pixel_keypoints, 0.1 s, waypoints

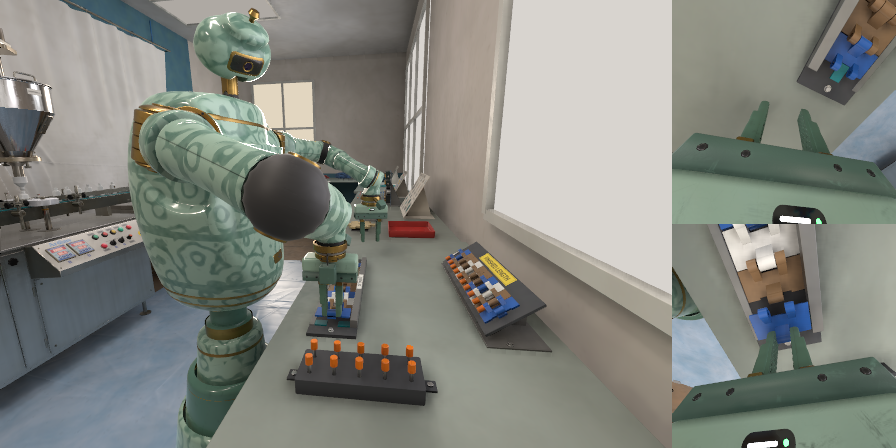R -9 183 670, 2 97 23, 99 1 -15, 19. L 121 50 1111, 1 98 22, -100 3 -7, 42. Base. Camera 365, -2 -98 -21

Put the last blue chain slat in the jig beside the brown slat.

R495551506489629502504630504 L533470500524520500541519500 B500500500
